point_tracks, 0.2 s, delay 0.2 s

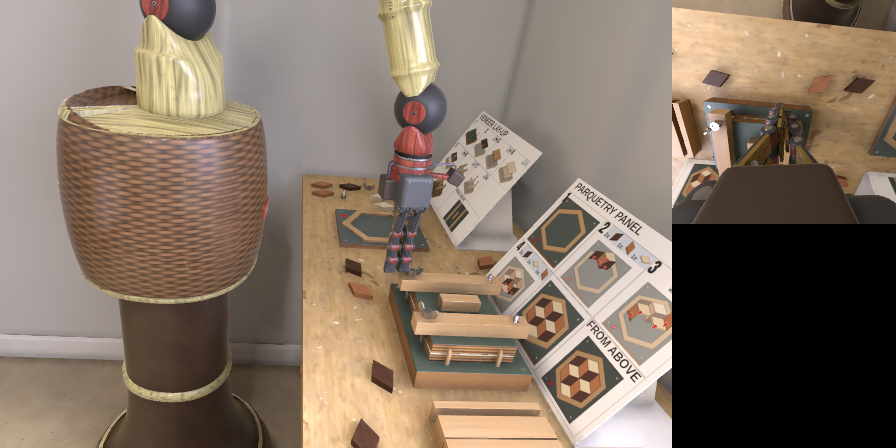R 109 69 879, -8 90 43, -20 -44 88, 0. Base. Camera 556, 10 -90 -43
0: (404.7, 199.8, 0.828)
1: (396.8, 263.8, 0.870)
2: (393.4, 258.2, 0.888)
base: (0.000, 0.000, 0.000)

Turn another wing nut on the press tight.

0: (406.4, 189.5, 0.832)
1: (403.3, 257.9, 0.862)
2: (390.1, 244.3, 0.905)
